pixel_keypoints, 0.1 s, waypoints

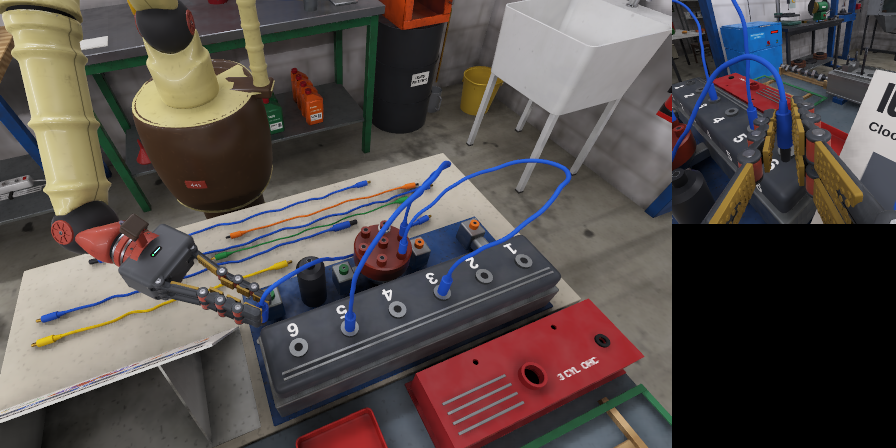R -115 112 490, 91 39 -11, -38 71 -59, 15. Base. Camera 659, -2 -65 -76

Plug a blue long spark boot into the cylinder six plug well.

R366585534437629484429647503 B501500500
